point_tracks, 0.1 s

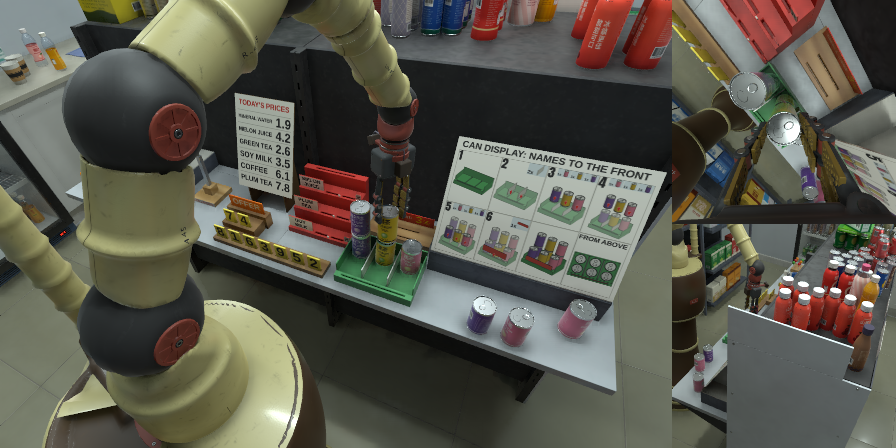R 133 -31 944, 3 77 63, 86 -34 38, 51. Base. Camera 1702, -6 -72 -69
0: (391.1, 169.5, 0.868)
1: (376.6, 215.5, 0.930)
2: (399.3, 206.1, 0.957)
base: (0.000, 0.000, 0.000)

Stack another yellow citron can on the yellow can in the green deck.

0: (388.1, 173.6, 0.858)
1: (376.0, 218.1, 0.929)
2: (397.0, 208.2, 0.951)
